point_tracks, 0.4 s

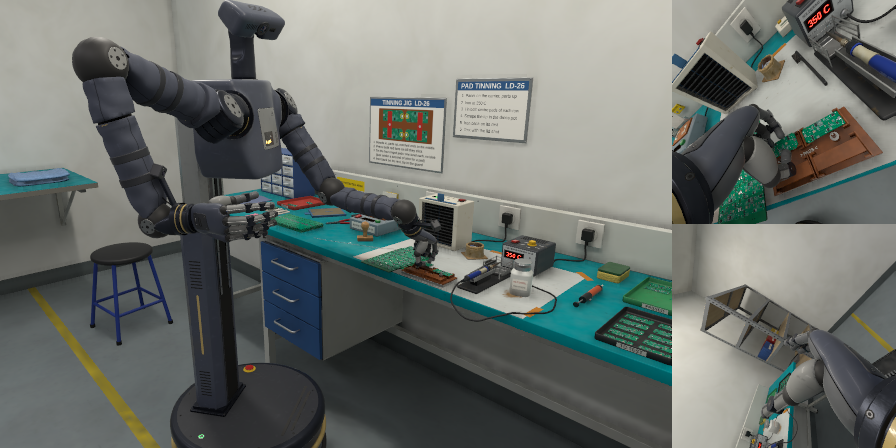R -148 -43 949, 91 -26 34, 40 27 -87, 96, tips 15 -12 123, 21 106 124, 4 106 125, -13 107 122, -28 104 102. L 285 132 1530, 1 96 29, -71 21 -68, 9, tips 18 -29 107, 18 -64 108, 7 -44 66, -10 -41 59, -22 -40 54. Base. Camera 579, -1 -96 -28
0: (199.0, 216.5, 0.909)
1: (252.4, 194.7, 1.000)
2: (268.1, 208.3, 0.898)
3: (0.015, -0.012, 0.123)
4: (0.021, 0.106, 0.124)
5: (0.004, 0.106, 0.125)
6: (-0.013, 0.107, 0.122)
7: (-0.028, 0.104, 0.102)
10: (426.3, 228.4, 1.496)
11: (421.9, 265.7, 1.521)
12: (427.3, 263.2, 1.540)
13: (0.018, -0.029, 0.107)
14: (0.018, -0.064, 0.108)
15: (0.007, -0.044, 0.066)
16: (-0.010, -0.041, 0.059)
17: (-0.022, -0.040, 0.054)
base: (0.000, 0.000, 0.000)

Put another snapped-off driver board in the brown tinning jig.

0: (199.1, 216.3, 0.909)
1: (252.5, 194.6, 1.000)
2: (268.2, 208.1, 0.899)
10: (426.4, 232.2, 1.500)
11: (422.9, 268.9, 1.527)
12: (426.5, 267.2, 1.541)
13: (0.018, -0.032, 0.105)
14: (0.018, -0.060, 0.106)
15: (0.006, -0.044, 0.066)
17: (-0.021, -0.040, 0.054)
